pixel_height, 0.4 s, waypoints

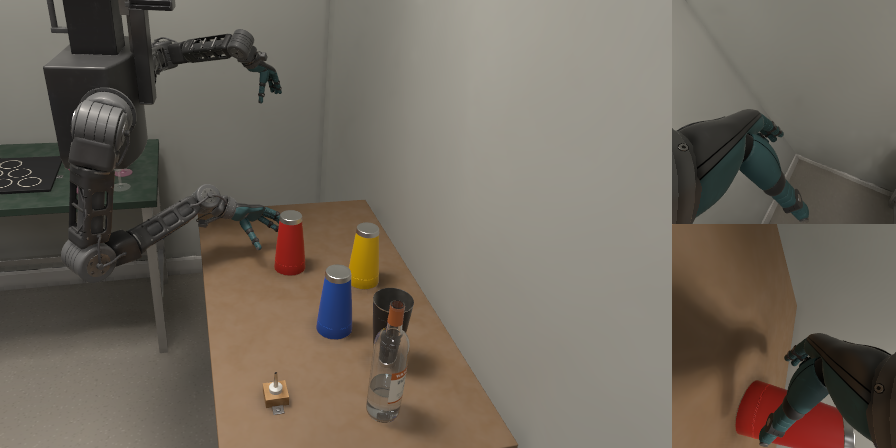R -142 887 1445, 70 58 -41, 51 0 86, 96, tips 15 -12 123, 21 106 124, 4 106 125, -13 107 122. L -196 621 1969, 14 99 -3, -44 4 -90, 96, tips 15 12 123, 21 -106 124, 4 -106 125, -13 -107 122. Base. Camera 956, 3 50 87, 100 -6 0

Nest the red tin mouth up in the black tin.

R288258025500500500500t500500500 L269094335 B500500500
